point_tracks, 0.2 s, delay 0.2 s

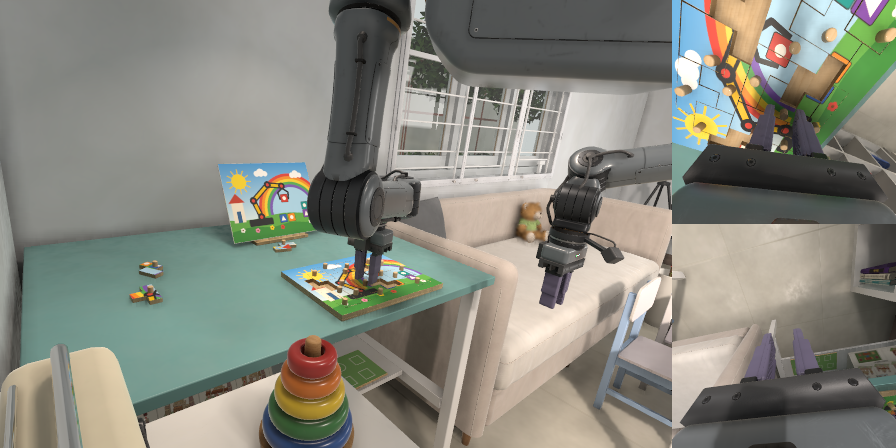R 456 158 804, -8 96 28, -80 10 -58, 28. L 73 125 922, -8 96 28, 80 23 -56, 28. Base. Camera 408, 8 -96 -27
0: (565.1, 244.4, 0.771)
1: (556.3, 295.6, 0.818)
2: (545.6, 300.4, 0.790)
10: (370.4, 227.5, 0.888)
11: (373.6, 277.8, 0.908)
12: (357.0, 271.9, 0.935)
base: (0.000, 0.000, 0.000)

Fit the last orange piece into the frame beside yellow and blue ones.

0: (564.8, 244.4, 0.771)
1: (556.0, 295.6, 0.818)
2: (545.3, 300.4, 0.791)
10: (347.6, 215.6, 0.877)
11: (352.1, 266.6, 0.899)
12: (334.6, 261.7, 0.921)
